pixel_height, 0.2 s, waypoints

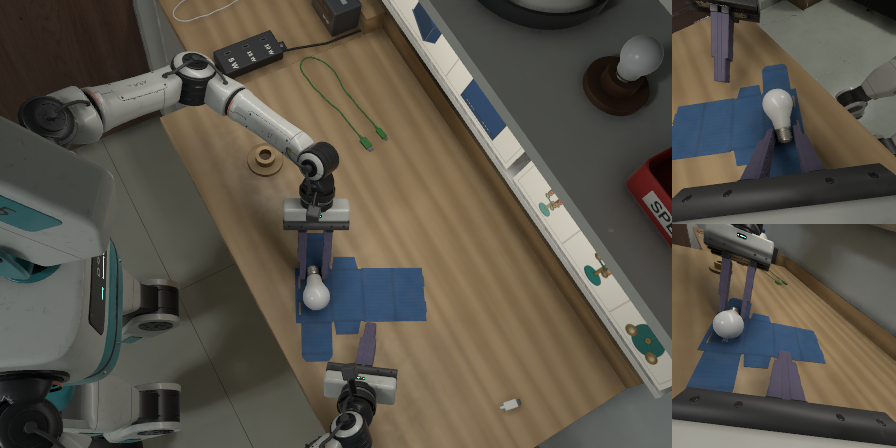R 202 1331 318, 22 53 82, 97 -20 -13, 0. L 89 1355 446, 3 82 -57, -100 1 -4, 34. Base. Camera 1373, 9 92 38, 100 -10 0

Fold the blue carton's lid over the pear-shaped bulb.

R369329040499501500500 L311273000505500502500 B500500500
